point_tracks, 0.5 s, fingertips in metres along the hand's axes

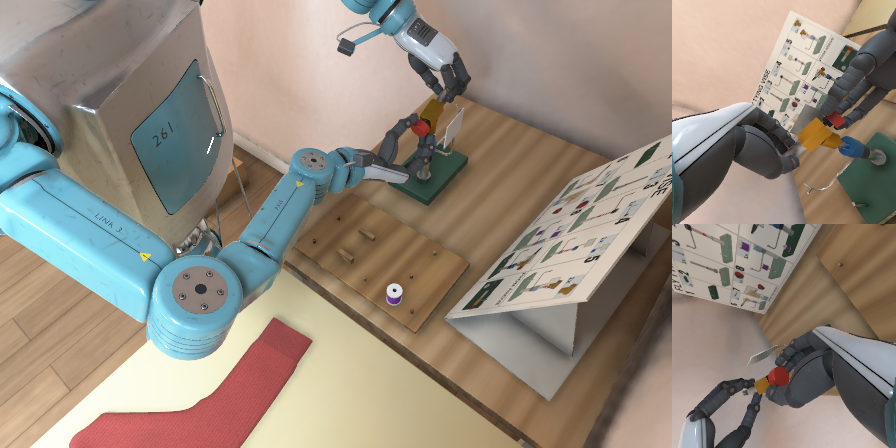R 142 -160 801, 59 -78 19, 56 57 60, 32, tips 15 23 124, 24 71 126, 6 70 125. L 191 -232 810, 44 46 77, -67 -40 62, 12, tips 16 -32 124, 23 -59 126, 6 -59 126. Base. Camera 1507, -7 -60 -79
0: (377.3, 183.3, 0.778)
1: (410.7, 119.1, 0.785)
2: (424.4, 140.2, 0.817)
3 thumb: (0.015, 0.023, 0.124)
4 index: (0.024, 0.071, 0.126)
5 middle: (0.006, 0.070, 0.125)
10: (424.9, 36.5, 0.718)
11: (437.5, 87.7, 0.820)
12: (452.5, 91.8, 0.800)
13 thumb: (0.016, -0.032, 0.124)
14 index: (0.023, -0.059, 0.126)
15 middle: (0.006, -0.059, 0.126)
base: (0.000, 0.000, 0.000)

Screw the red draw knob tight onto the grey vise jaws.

0: (376.9, 183.2, 0.780)
1: (405.2, 123.8, 0.813)
2: (430.8, 135.8, 0.789)
3 thumb: (0.016, 0.024, 0.124)
4 index: (0.024, 0.070, 0.125)
10: (424.9, 36.8, 0.718)
11: (440.3, 88.7, 0.817)
12: (449.7, 91.3, 0.805)
13 thumb: (0.018, -0.049, 0.119)
14 index: (0.021, -0.048, 0.122)
15 middle: (0.006, -0.052, 0.123)
